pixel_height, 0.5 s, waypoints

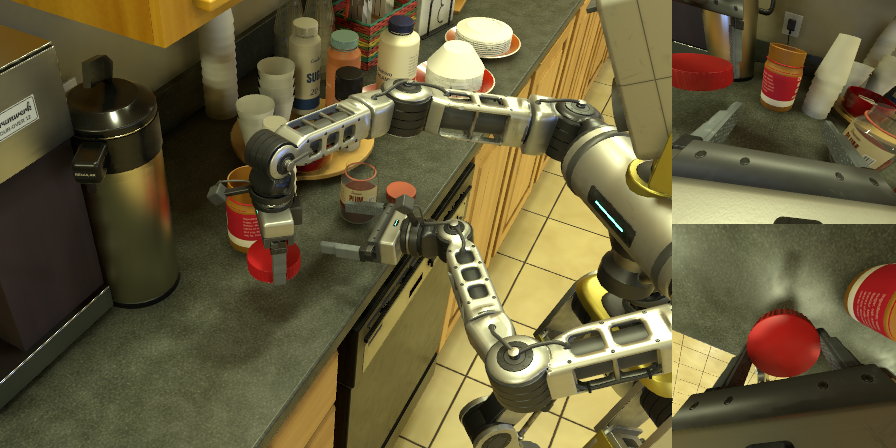R -74 838 901, 0 100 0, -23 0 97, 86. L 36 854 1005, -92 17 36, 36 0 93, 110. Camera 934, 2 64 76, 100 -3 0

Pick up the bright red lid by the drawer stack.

R274285031499493500490 L339226080
